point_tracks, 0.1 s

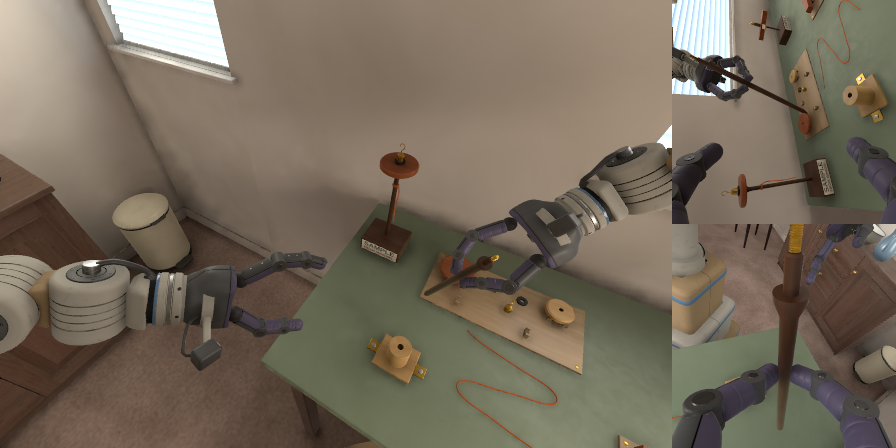R 187 73 447, -78 54 31, -46 -83 31, 5, tips 0 -11 146, 0 11 146. L -44 99 423, 90 8 43, -30 82 48, 102, tips 0 60 146, 0 -59 147. Base. Head -12 46. Camera 655, 0 -69 -72
0: (545.4, 228.9, 0.410)
1: (468.7, 280.8, 0.443)
2: (458.5, 265.4, 0.451)
3: (0.000, -0.011, 0.146)
4: (0.000, 0.011, 0.146)
10: (209.0, 297.0, 0.372)
11: (292.3, 324.3, 0.453)
12: (314.7, 261.3, 0.394)
13: (0.000, 0.060, 0.146)
14: (0.000, -0.059, 0.147)
base: (0.000, 0.000, 0.000)
head: (-0.210, 0.804)

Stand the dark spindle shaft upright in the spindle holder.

0: (512.9, 240.7, 0.423)
1: (439.2, 289.4, 0.444)
2: (432.0, 277.6, 0.455)
3: (0.000, 0.002, 0.140)
4: (0.000, -0.007, 0.139)
10: (229.5, 312.0, 0.389)
11: (320.2, 340.8, 0.439)
12: (320.9, 258.1, 0.418)
